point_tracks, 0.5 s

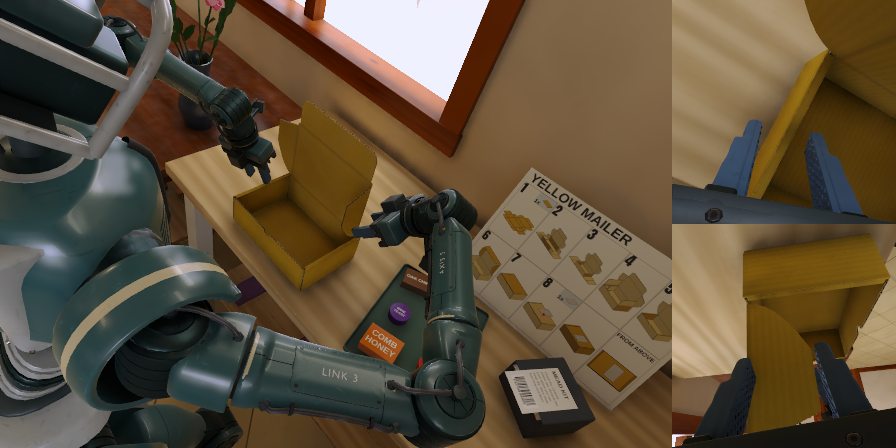R 63 2 855, -58 9 81, -68 49 -54, 49. L -178 -114 994, 9 50 86, 85 41 -33, 36. Base. Camera 773, 18 -67 -71
0: (410.9, 217.8, 0.757)
1: (378.1, 215.6, 0.873)
2: (355.7, 232.6, 0.836)
10: (243.2, 138.5, 0.891)
11: (267.1, 178.0, 0.985)
12: (247.8, 168.8, 1.003)
base: (0.000, 0.000, 0.000)

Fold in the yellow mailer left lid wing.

0: (367.1, 216.0, 0.732)
1: (335.8, 232.3, 0.838)
2: (331.8, 253.4, 0.813)
10: (245.4, 93.7, 0.933)
11: (264.8, 141.4, 1.016)
12: (238.5, 142.0, 1.012)
